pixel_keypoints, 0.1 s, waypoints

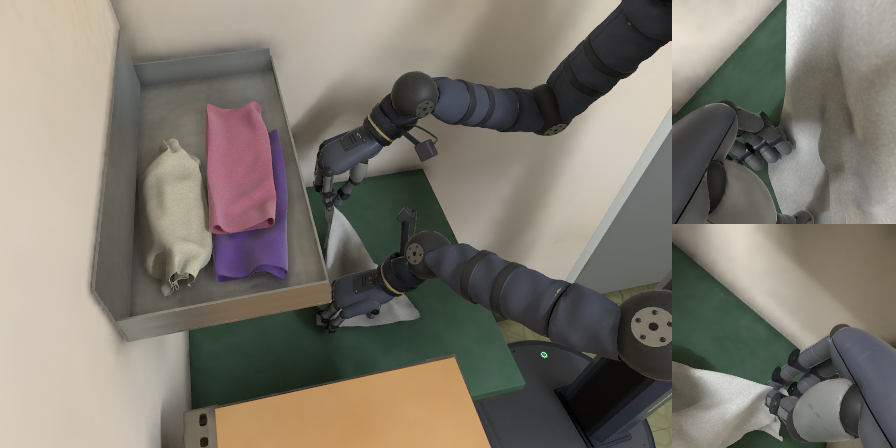R 0 -44 888, -15 68 72, -94 14 -32, 0, tips 21 49 121, 25 60 127, 5 48 123, -12 48 122, -28 50 109. L 28 160 913, -3 64 77, 100 0 4, 52, tips 14 -13 124, 21 -80 126, 4 -80 125, -12 -81 122, -28 -83 110. Camera 818, -1 -64 -76

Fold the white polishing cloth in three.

R510381500t498524487i495475490m500497498r500500500l500500500 L519578504532633503498633503t501491500i500505500m500502500r500506500l500506500
